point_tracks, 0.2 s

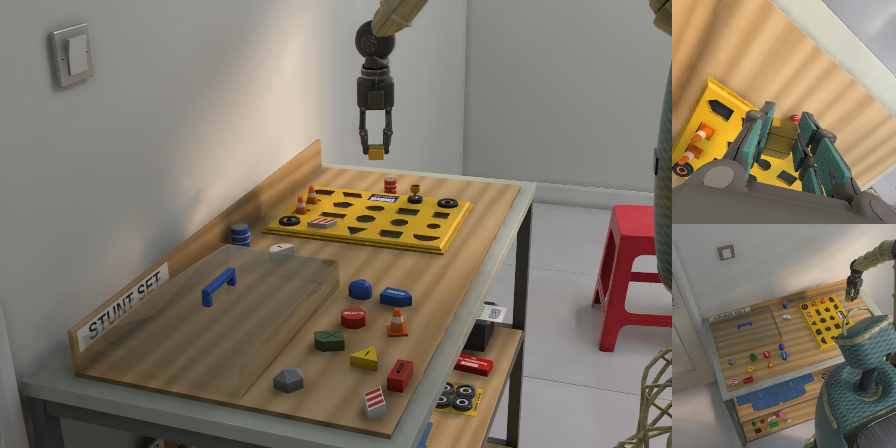R 89 -181 1983, 2 92 38, 100 -2 -1, 33. Camera 1512, -3 -92 -38
0: (374.5, 90.0, 1.938)
1: (363.0, 142.7, 1.984)
2: (386.4, 142.3, 1.983)

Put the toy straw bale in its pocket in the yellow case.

0: (382.2, 94.2, 1.883)
1: (373.1, 149.4, 1.922)
2: (391.8, 146.8, 1.935)
